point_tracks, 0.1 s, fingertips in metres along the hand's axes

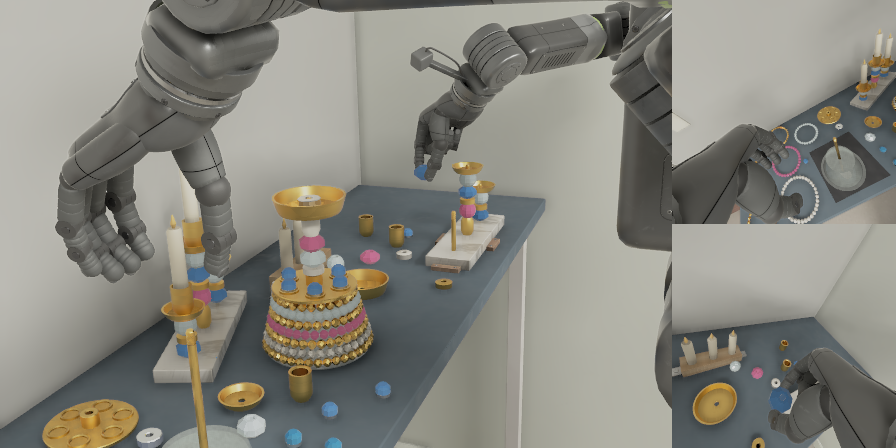R 142 -88 1257, -22 95 24, -26 -30 92, 17, tips 15 25 124, 15 68 125, 6 45 63, -10 43 56, -22 42 51. L -110 19 533, 13 87 48, 91 9 -40, 47, tips 15 -16 124, 21 -78 126, 4 -78 125, -12 -78 122, -27 -80 109. Base. Camera 518, -5 -95 -32
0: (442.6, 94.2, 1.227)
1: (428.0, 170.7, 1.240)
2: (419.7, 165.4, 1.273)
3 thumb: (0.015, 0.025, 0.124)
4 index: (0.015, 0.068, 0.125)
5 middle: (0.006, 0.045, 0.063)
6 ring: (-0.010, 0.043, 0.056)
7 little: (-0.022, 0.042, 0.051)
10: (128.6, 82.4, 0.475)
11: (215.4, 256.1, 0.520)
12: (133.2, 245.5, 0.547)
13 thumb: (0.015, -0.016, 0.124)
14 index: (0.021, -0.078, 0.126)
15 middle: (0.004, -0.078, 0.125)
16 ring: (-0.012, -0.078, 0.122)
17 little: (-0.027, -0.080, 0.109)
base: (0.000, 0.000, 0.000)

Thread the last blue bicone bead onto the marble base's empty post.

0: (462.6, 108.9, 1.266)
1: (445.2, 181.3, 1.289)
2: (441.8, 178.0, 1.309)
3 thumb: (0.015, 0.039, 0.121)
4 index: (0.017, 0.055, 0.122)
5 middle: (0.006, 0.045, 0.062)
7 little: (-0.021, 0.041, 0.052)
10: (128.4, 82.5, 0.475)
11: (215.4, 256.1, 0.520)
12: (133.0, 245.5, 0.547)
13 thumb: (0.015, -0.015, 0.124)
